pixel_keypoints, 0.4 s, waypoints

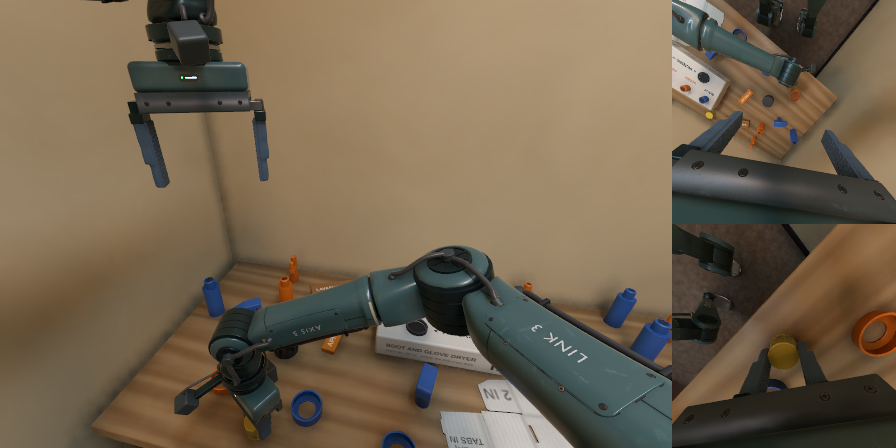R -138 343 506, 1 89 46, -73 -31 61, 37. L -153 -64 362, 0 89 46, -98 9 -18, 110. Base. Head -12 27. Camera 560, 0 -89 -46

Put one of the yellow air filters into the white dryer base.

R457670484473758488454729483 L362406649332533646426518646 B500500500
